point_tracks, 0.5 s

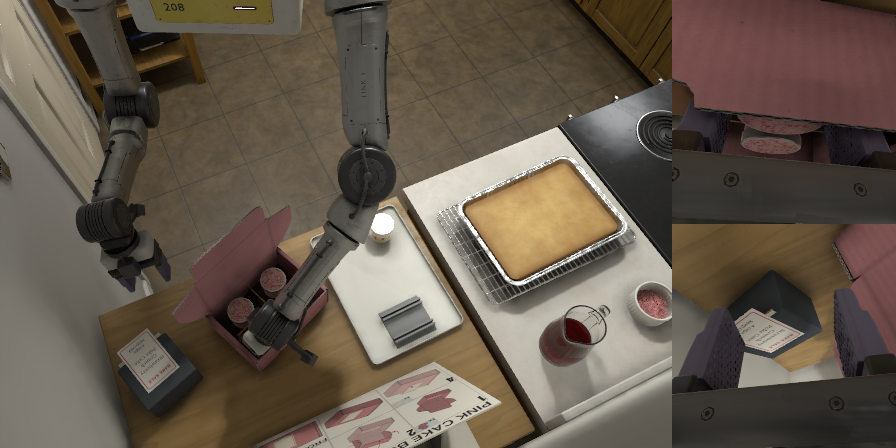R -382 107 1173, 23 66 72, 95 -30 -3, 66. L -154 233 1230, -22 26 94, -69 64 -34, 66. Base. Camera 1242, 0 -48 -88
0: (117.8, 237.8, 1.087)
1: (127.4, 281.6, 1.175)
2: (167.1, 269.3, 1.172)
10: (269.7, 326.7, 1.117)
11: (248.2, 346.5, 1.215)
12: (277.7, 318.0, 1.245)
base: (0.000, 0.000, 0.000)

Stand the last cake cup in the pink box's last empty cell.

0: (117.9, 237.9, 1.087)
1: (127.4, 281.6, 1.175)
2: (167.1, 269.3, 1.172)
10: (283.0, 300.4, 1.076)
11: (259.6, 323.2, 1.174)
12: (289.9, 294.3, 1.204)
